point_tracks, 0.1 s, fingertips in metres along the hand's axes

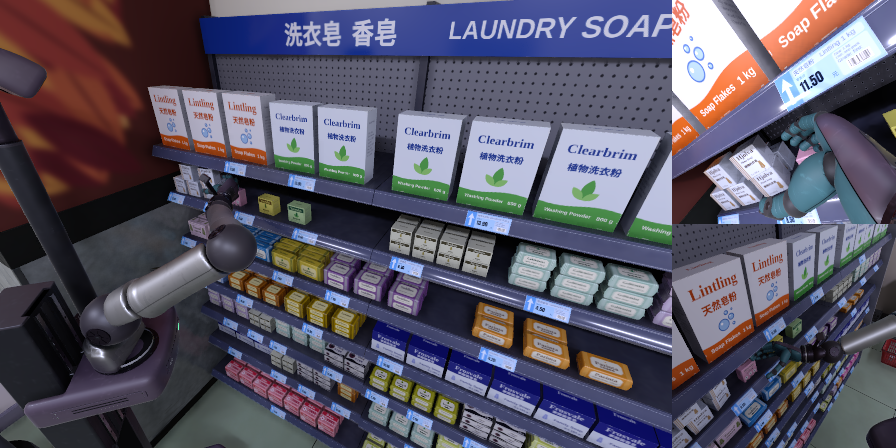R -439 -145 1142, -72 -18 67, 63 -56 54, 78, tips 15 0 124, 21 93 125, 4 93 125, -13 94 122, -27 95 107. Camera 545, 0 -87 -49
0: (231.4, 186.5, 1.063)
1: (203.4, 190.0, 1.116)
2: (225.8, 176.9, 1.169)
3 thumb: (0.015, 0.000, 0.124)
4 index: (0.021, 0.093, 0.125)
5 middle: (0.004, 0.093, 0.125)
6 ring: (-0.013, 0.094, 0.122)
7 little: (-0.027, 0.095, 0.107)

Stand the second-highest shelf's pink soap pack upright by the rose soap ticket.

0: (225.3, 188.2, 1.042)
1: (197.4, 192.8, 1.097)
2: (220.4, 179.6, 1.150)
3 thumb: (0.015, 0.001, 0.124)
5 middle: (0.004, 0.094, 0.125)
